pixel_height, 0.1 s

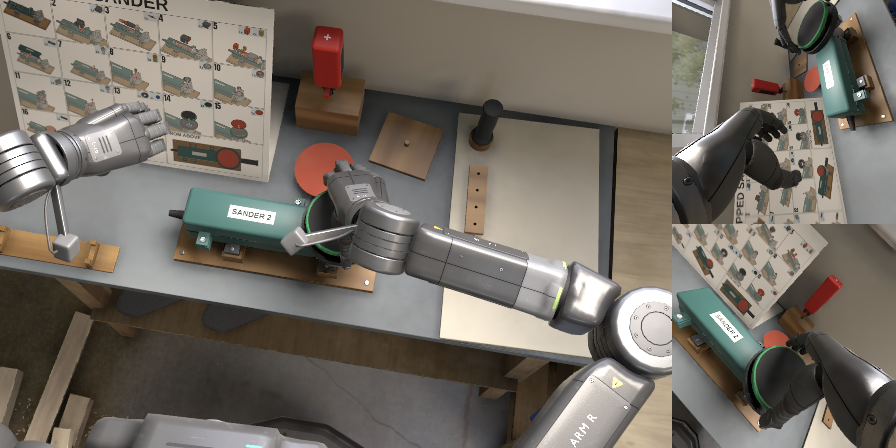R 9 1008 396, -9 100 -2, -16 0 99, 96, tips 16 -17 120, 21 111 121, 4 112 123, -13 112 118, -28 110 98. L -280 921 465, -17 86 47, -94 0 -35, 63, tips 15 -8 124, 21 -86 126, 4 -86 126, -12 -86 121, -28 -88 109. Base. Camera 1143, 0 93 36, 100 0 0

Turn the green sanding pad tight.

R338219140500500500500t500500500i500501499m500500500r500500501l500501500 L126148222500500500501t500500500m500500500r500500500l500500500 B500500500
